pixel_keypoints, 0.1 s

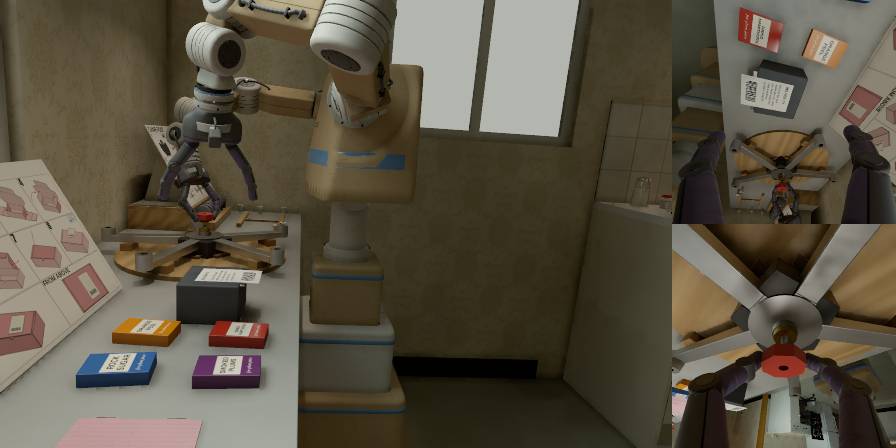R -357 -22 1220, 30 95 -13, 65 -10 75, 37, tips 0 -27 145, 0 26 145. L -217 -54 774, -17 87 47, -94 0 -35, 126, tips 0 75 146, 0 -74 147. Base. Camera 1125, 6 -98 -19

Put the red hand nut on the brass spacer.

R357429501361492506375489497t500534485i500454475 L377351500 B500500500
